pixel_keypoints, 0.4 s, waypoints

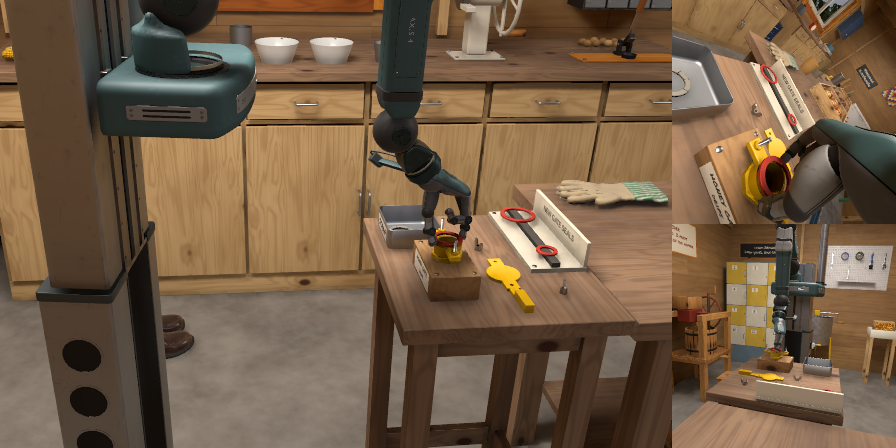R 205 21 1316, 6 96 27, 89 -17 41, 33, tips 15 13 124, 15 77 125, 6 44 72. Base. Camera 667, 3 -91 -42

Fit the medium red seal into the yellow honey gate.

R610421501600520502622514500t500499500i500500500m500500499 B500500500
